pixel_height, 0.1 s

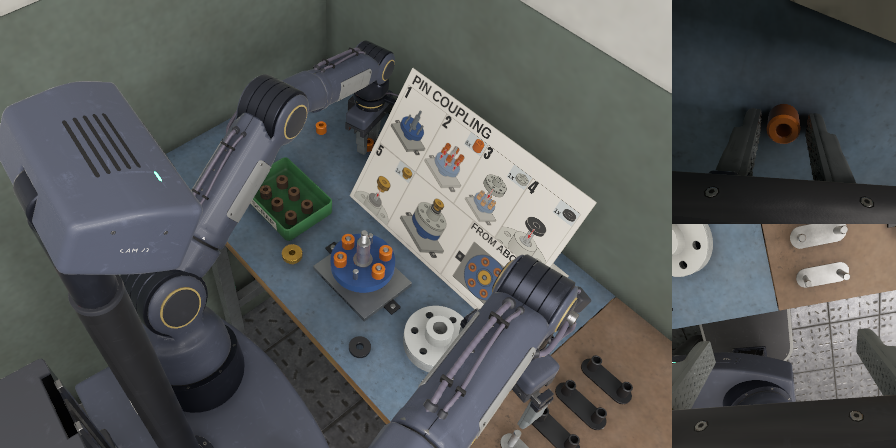R 208 856 374, 0 100 0, 57 0 -82, 110. L 68 1114 1047, 0 100 0, -58 0 -82, 34. Base. Camera 1133, 0 80 59, 100 0 0

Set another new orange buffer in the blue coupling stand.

R494381277500500500500 L367141019500500500476 B500500500
